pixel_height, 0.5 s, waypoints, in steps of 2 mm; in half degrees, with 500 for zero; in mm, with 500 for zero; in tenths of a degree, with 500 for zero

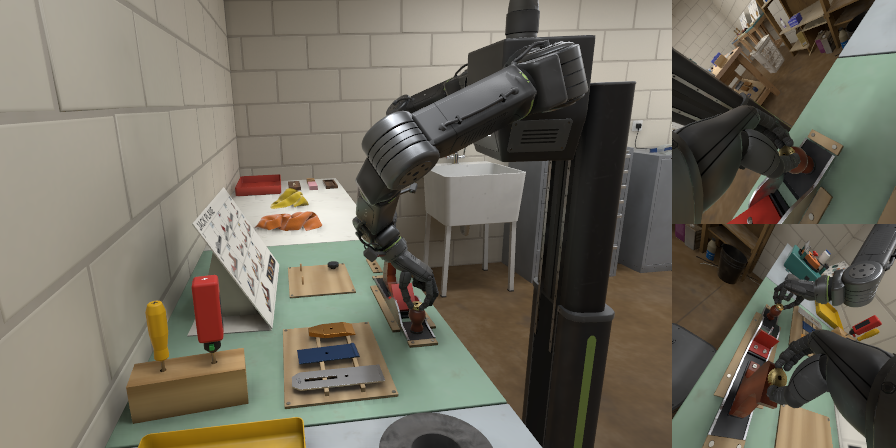R 132 371 1133, 0 100 1, -13 1 -99, 26, tips 13 19 104, 20 55 105, 5 61 105, -8 34 55, -18 33 50. L 161 432 885, 0 100 -1, -97 0 26, 13, tips 17 -27 104, 19 -51 104, 5 -56 105, -8 -36 47, -18 -35 42. Base. Camera 1357, -1 27 96, 100 3 0

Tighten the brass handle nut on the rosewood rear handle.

R390242493499617501478t501515497i500494498m500493498r500500496l501501496 L416302463500500500487t492493497i500501500m500506498r500500500l500500500 B500500500
